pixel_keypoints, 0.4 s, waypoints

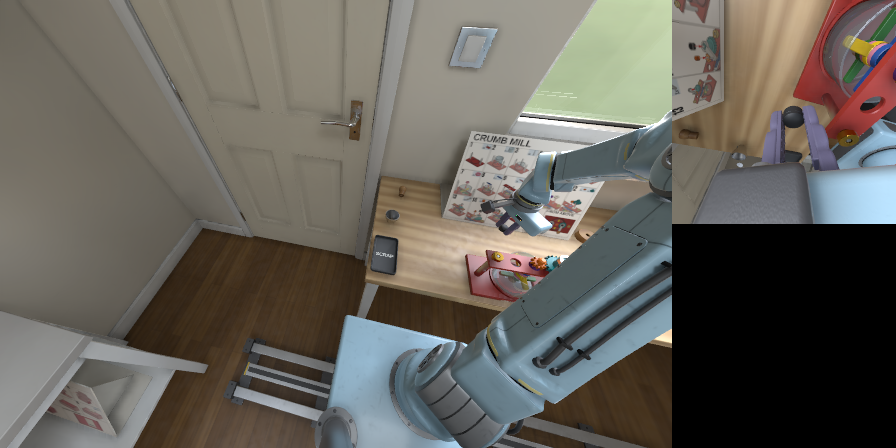R 476 1 641, 0 59 81, 31 77 -56, 19. Base. Camera 660, 0 -60 -80

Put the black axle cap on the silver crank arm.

R761473339712515358719524372
